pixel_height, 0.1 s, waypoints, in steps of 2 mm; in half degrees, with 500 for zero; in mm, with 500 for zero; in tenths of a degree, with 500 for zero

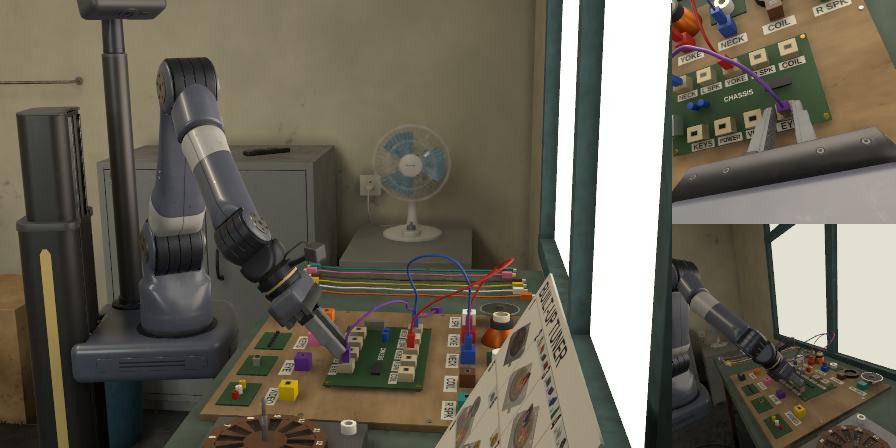R -7 477 1282, 64 76 -9, -15 0 -99, 24. Base. Camera 1317, 0 22 98, 100 2 0

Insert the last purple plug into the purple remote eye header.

R316312445501501500500 B500500500
